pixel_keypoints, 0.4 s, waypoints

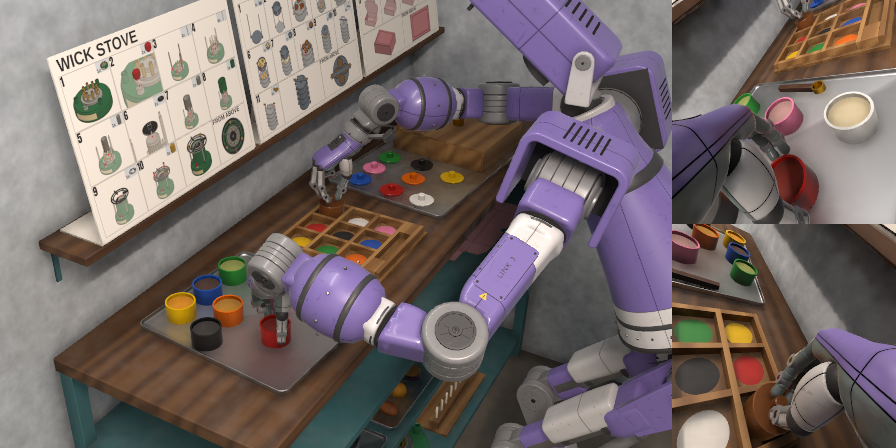R -9 -61 1814, -2 86 50, -96 13 -26, 7, tips 15 34 124, 23 57 125, 6 56 125, -10 42 56. L -104 173 1454, -1 86 51, 26 49 -83, 62, tips 15 -8 124, 24 -85 125, 7 -85 125, -10 -40 66. Base. Camera 924, 1 -86 -51

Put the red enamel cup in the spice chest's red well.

R496392505500465504491467506t501504499i499497500m500497499r500500500 L436561501442665504435628498t500494500i500505500m500505500r500500500 B500500500
